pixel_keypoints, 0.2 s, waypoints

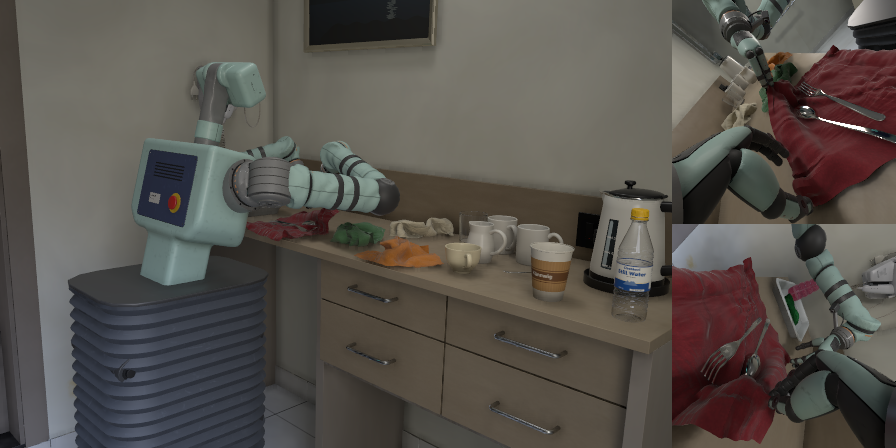R -30 -65 1989, 23 86 46, -63 -23 74, 0, tips 14 35 104, 18 42 105, 4 36 104. L -114 -68 2164, -2 98 20, -72 -16 68, 51, tips 13 -8 104, 18 -71 105, 3 -71 106. Base. Camera 1259, 2 -98 -20

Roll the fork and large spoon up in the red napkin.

R480416500t502524487i498481490m501493496 L466419501t500499500i500500500m500501500 B500500500
